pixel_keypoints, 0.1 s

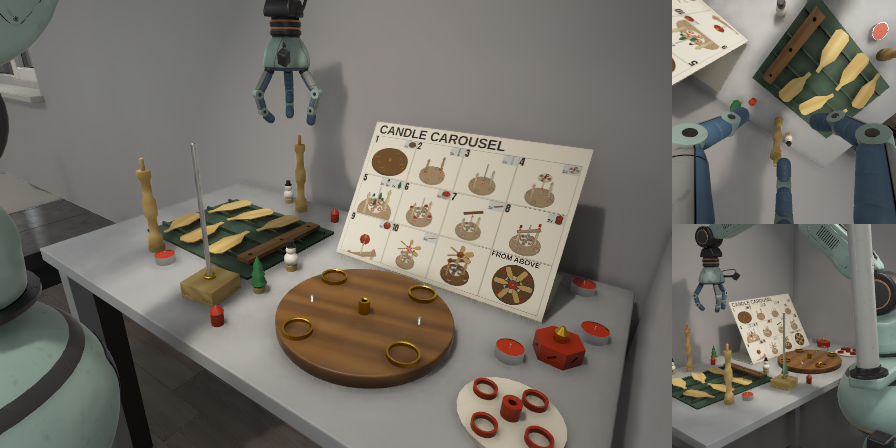R -97 -222 869, -1 92 39, -89 -18 41, 71, tips 0 -51 147, 34 20 142, -35 20 142. Base. Camera 399, 1 -92 -40

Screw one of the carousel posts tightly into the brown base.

R456248563472338568444334554t500511495i490494490m510494490 B500500500
